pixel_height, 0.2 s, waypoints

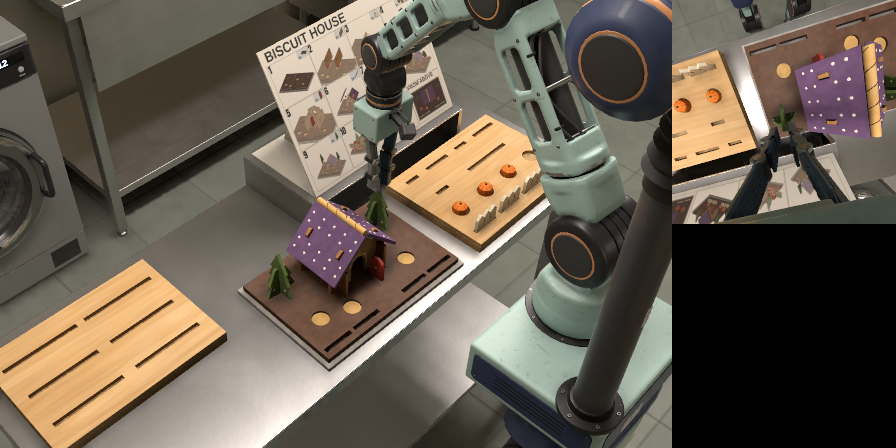R 82 1053 1201, -1 100 0, -72 0 -69, 17. Base. Camera 1196, 0 70 71, 100 0 0

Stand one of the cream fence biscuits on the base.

R389168163500512500509 B500500500
